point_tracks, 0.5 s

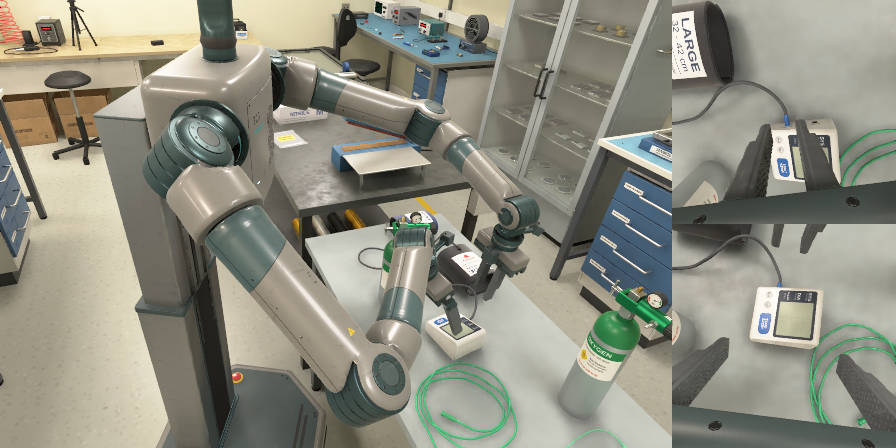R 247 209 1082, 34 64 68, 48 51 -72, 128. L 384 173 1163, -9 77 64, 47 60 -65, 28. Base. Camera 918, 4 -83 -56
0: (426.8, 281.5, 1.000)
1: (418.1, 290.1, 1.135)
2: (457.2, 329.6, 1.029)
10: (497.0, 256.4, 1.087)
11: (488.6, 295.9, 1.147)
12: (475.9, 283.1, 1.179)
base: (0.000, 0.000, 0.000)

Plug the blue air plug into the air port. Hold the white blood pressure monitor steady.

0: (426.5, 280.3, 1.000)
1: (417.7, 289.2, 1.135)
2: (456.8, 328.6, 1.028)
10: (497.6, 255.4, 1.085)
11: (489.0, 295.0, 1.146)
12: (476.3, 282.2, 1.177)
